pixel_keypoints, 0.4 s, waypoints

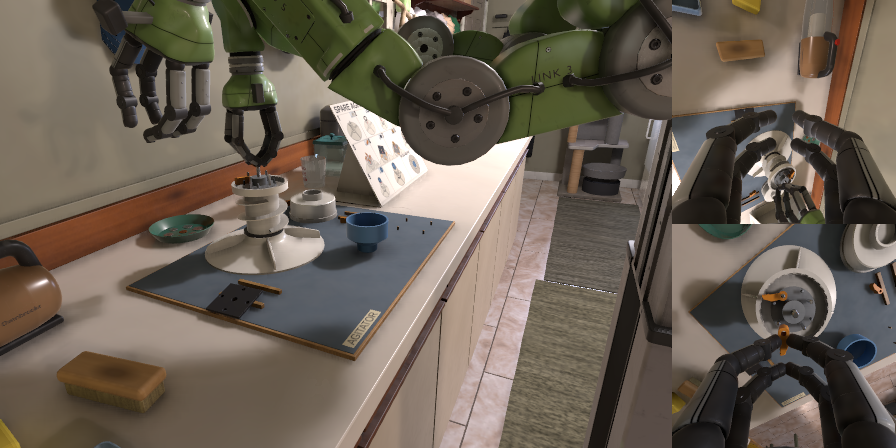R -148 -123 815, 4 93 36, 87 -21 45, 3, tips 18 -9 147, 18 10 147, -18 7 146, -18 -4 145. L -218 -122 523, -39 76 52, -80 -56 22, 16, tips 19 16 146, 18 -16 146, -18 -16 146, -18 16 146. Base. Camera 1299, -3 -93 -36

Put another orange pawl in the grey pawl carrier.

R411309499413410500422407498t500515493i500478489m500482491r500515492 L339197500307333501331359499t500499500i500500500m500500500r500500500 B500500500
